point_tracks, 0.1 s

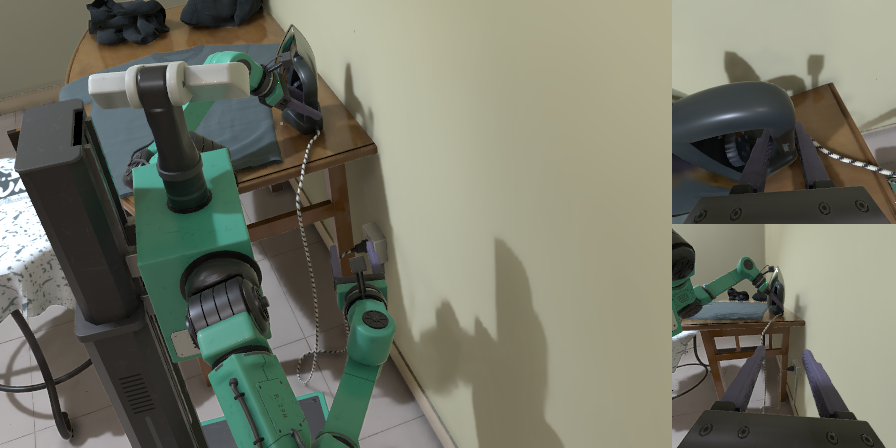R 29 47 1316, -11 -54 84, 99 -10 6, 54. L -51 -264 1698, 70 27 65, 25 77 -59, 30. Camera 1661, -10 -77 -63
0: (360.6, 290.9, 1.216)
1: (330.7, 251.8, 1.314)
2: (371.8, 247.4, 1.318)
10: (273.2, 87.3, 1.620)
11: (315.4, 115.3, 1.683)
12: (310.4, 100.6, 1.713)

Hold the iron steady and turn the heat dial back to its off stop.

0: (360.6, 290.9, 1.216)
1: (330.7, 251.8, 1.314)
2: (371.8, 247.4, 1.319)
10: (273.0, 82.2, 1.636)
11: (314.6, 110.8, 1.697)
12: (312.1, 98.8, 1.721)
